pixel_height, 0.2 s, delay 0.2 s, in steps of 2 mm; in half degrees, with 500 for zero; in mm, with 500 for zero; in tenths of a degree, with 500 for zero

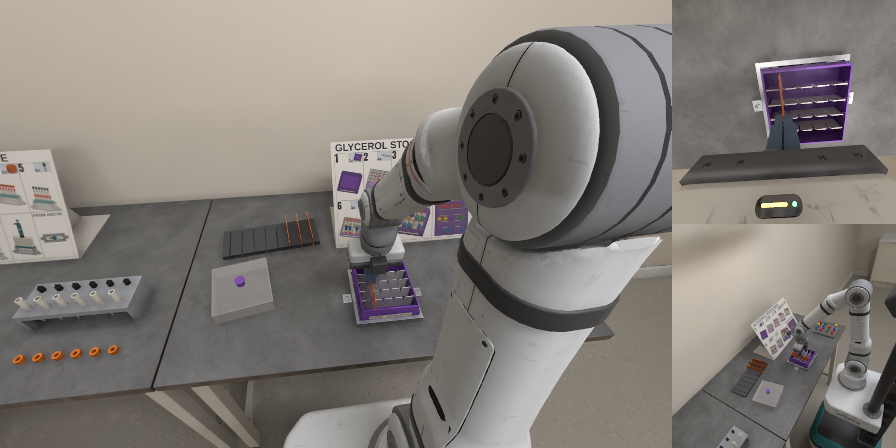R 81 553 408, 0 100 5, 99 0 11, 0. Base. Camera 1439, 0 68 73, 100 0 0

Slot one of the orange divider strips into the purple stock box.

R369281434494500500500
